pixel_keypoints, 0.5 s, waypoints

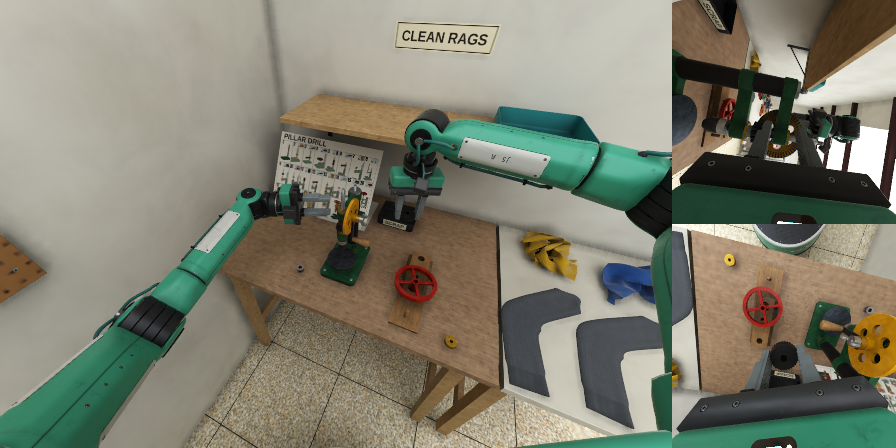R 178 -26 646, 0 74 68, -100 -2 2, 36. L -28 -52 720, 100 2 -4, -1 -74 -67, 36. Head -5 42. Camera 691, 0 -74 -67

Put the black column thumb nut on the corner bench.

R619536549609584539600579547 L447470500
